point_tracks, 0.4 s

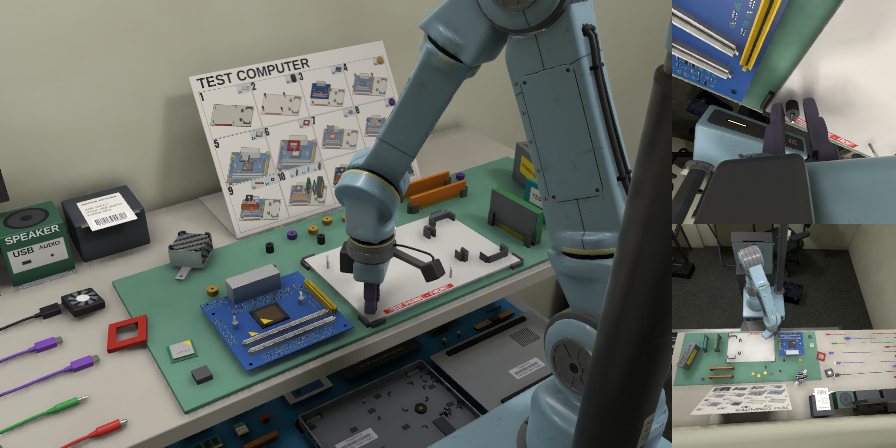R 52 117 977, 2 86 50, 23 -49 84, 20. Base. Camera 625, -2 -86 -50
0: (370.8, 232.7, 0.916)
1: (367.3, 310.5, 0.960)
2: (372.5, 294.5, 0.994)
base: (0.000, 0.000, 0.000)

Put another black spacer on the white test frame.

0: (370.8, 223.6, 0.909)
1: (367.4, 302.4, 0.953)
2: (372.6, 286.6, 0.986)
